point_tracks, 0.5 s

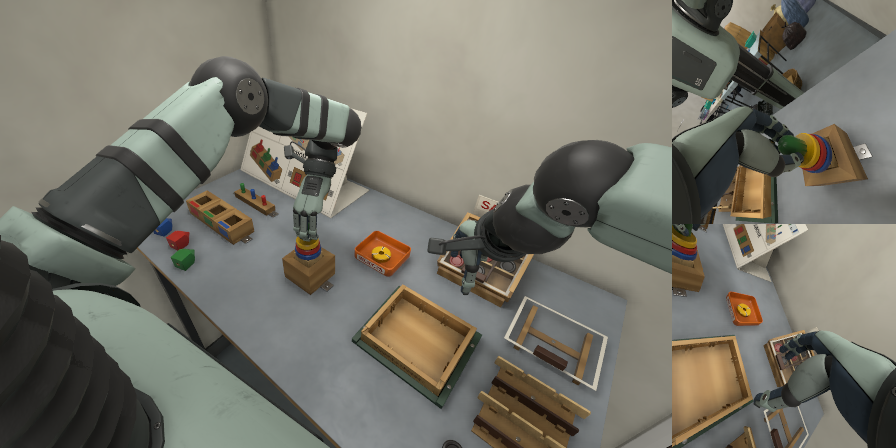R 201 71 511, 0 78 63, 17 -62 77, 64, tips 13 1 105, 20 77 105, 5 77 105, -8 34 55. L -60 12 673, 0 78 62, 29 -60 75, 20, tips 13 -23 104, 18 -56 105, 3 -55 105, -10 -52 102. Base. Camera 577, 0 -77 -63
0: (483.8, 206.2, 0.436)
1: (465.4, 288.1, 0.479)
2: (458.4, 249.5, 0.543)
3: (0.013, 0.001, 0.105)
4: (0.020, 0.077, 0.105)
5: (0.005, 0.077, 0.105)
6: (-0.008, 0.034, 0.055)
10: (302.7, 179.1, 0.598)
11: (309.8, 223.1, 0.688)
12: (302.9, 235.0, 0.658)
13: (0.013, -0.023, 0.104)
14: (0.018, -0.056, 0.105)
15: (0.003, -0.055, 0.105)
16: (-0.010, -0.052, 0.102)
base: (0.000, 0.000, 0.000)

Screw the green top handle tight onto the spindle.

0: (485.5, 206.9, 0.435)
1: (466.8, 288.9, 0.478)
2: (459.6, 250.1, 0.543)
10: (303.8, 179.5, 0.596)
11: (312.3, 229.0, 0.673)
12: (301.1, 230.2, 0.669)
13: (0.014, -0.042, 0.098)
14: (0.017, -0.042, 0.101)
15: (0.003, -0.051, 0.103)
16: (-0.010, -0.051, 0.102)
